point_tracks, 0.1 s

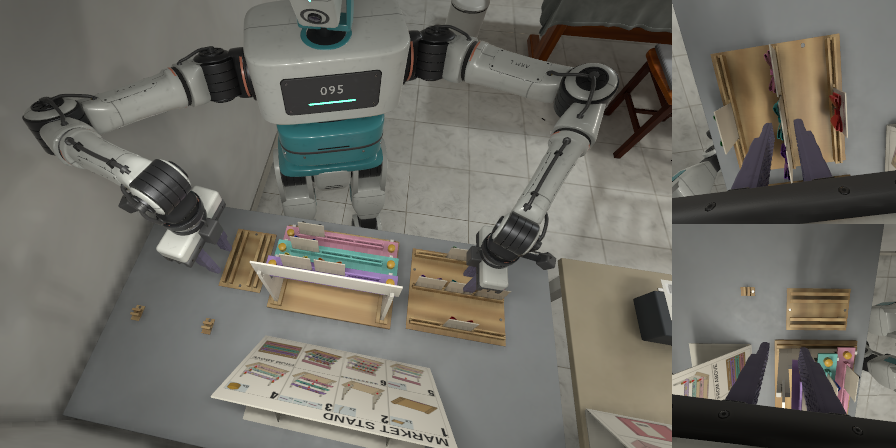R -240 68 716, 2 46 89, 31 -84 43, 40. L 323 138 842, 3 47 88, -18 87 -46, 28. Base. Camera 1730, -2 -47 -88
0: (196.7, 230.0, 0.609)
1: (211.4, 269.0, 0.703)
2: (224.8, 243.2, 0.729)
10: (486.5, 261.6, 0.736)
11: (468.6, 289.4, 0.831)
12: (468.7, 270.7, 0.853)
base: (0.000, 0.000, 0.000)

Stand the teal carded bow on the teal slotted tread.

10: (483.3, 263.9, 0.749)
11: (466.1, 291.0, 0.844)
12: (466.2, 272.5, 0.866)
